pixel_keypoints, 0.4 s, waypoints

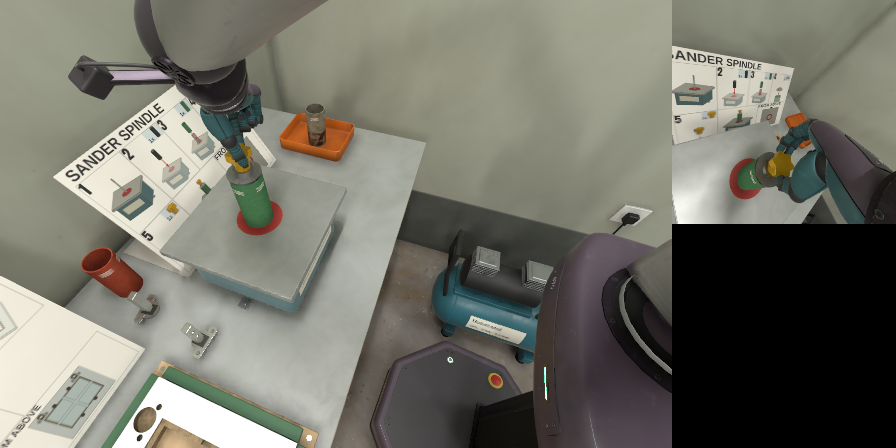R -155 -111 468, 1 61 80, -25 -77 59, 29, tips 5 25 123, 24 68 125, 7 71 125, -10 41 57, -22 40 52. Base. Camera 617, -1 -60 -80

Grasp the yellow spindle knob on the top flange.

R375274501397401511405381490t522544478i497481494m498474489r500502499l500500499 B500500500
